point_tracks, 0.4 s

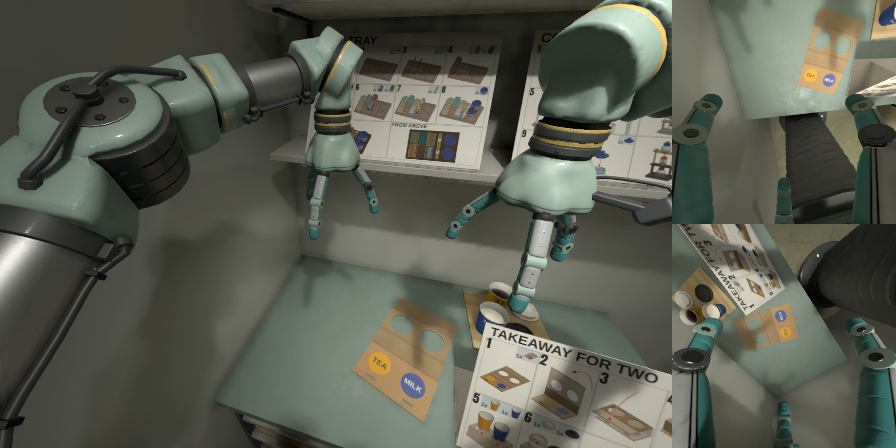R 241 48 349, 0 84 54, -99 7 -11, 142, tips 0 -82 147, 71 41 147, -71 41 147. L -6 -28 489, 0 84 54, 99 -7 11, 142, tips 0 82 147, 71 -41 147, -71 -41 147. Base. Camera 749, 0 -84 -55
0: (545.8, 176.5, 0.284)
1: (557.6, 251.9, 0.358)
2: (452.2, 262.0, 0.340)
3: (0.000, -0.082, 0.147)
4: (0.071, 0.041, 0.147)
5: (-0.071, 0.041, 0.147)
10: (331.8, 147.6, 0.424)
11: (372.2, 206.2, 0.498)
12: (290.5, 211.5, 0.480)
13: (0.000, 0.082, 0.147)
14: (0.071, -0.041, 0.147)
15: (-0.071, -0.041, 0.147)
base: (0.000, 0.000, 0.000)

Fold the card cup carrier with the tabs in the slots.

0: (552.8, 177.3, 0.279)
1: (562.8, 253.4, 0.354)
2: (456.5, 263.4, 0.336)
10: (334.1, 147.2, 0.419)
11: (374.4, 206.3, 0.494)
12: (292.0, 211.7, 0.475)
base: (0.008, 0.005, 0.008)
